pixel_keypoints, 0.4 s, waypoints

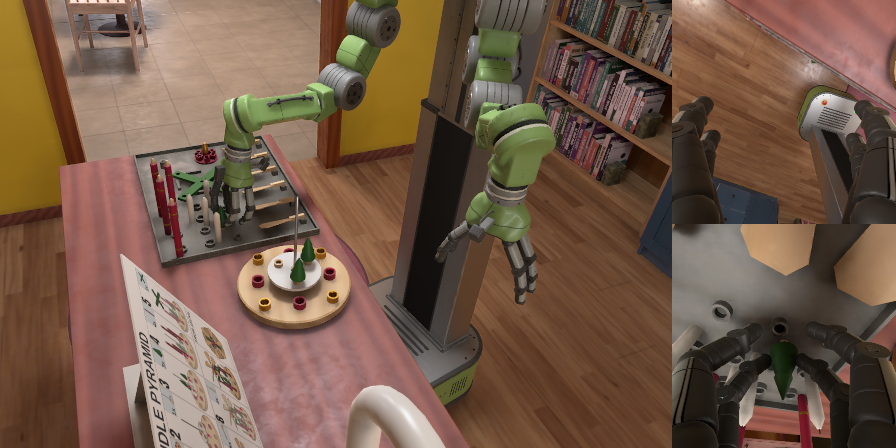R -253 -21 1389, -21 86 47, 67 48 -57, 38, tips 18 -27 147, 18 27 146, -18 19 149, -18 -21 150. L 247 76 973, -5 80 60, -76 -42 49, 126, tips 18 74 147, 18 -74 147, -18 -74 147, -18 74 147. Base. Camera 879, 4 -79 -61

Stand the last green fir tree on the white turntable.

R398408491384468492401486490m500490497r500511498 L662480500 B500500500
